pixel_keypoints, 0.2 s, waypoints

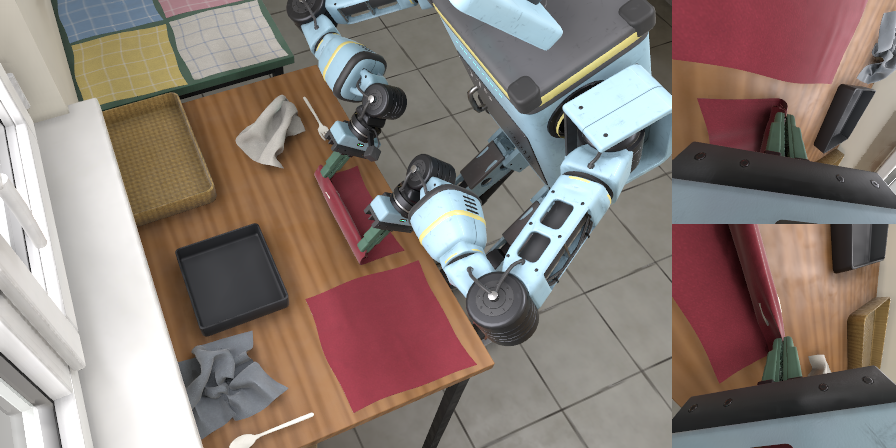R -18 -116 1416, -56 65 51, -73 -10 -67, 2. L 61 43 1310, -57 64 52, -73 -10 -68, 2. Base. Camera 1148, 0 -56 -83

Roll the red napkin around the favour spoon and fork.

R527364506499423505490418501 L571473507528528501536531505
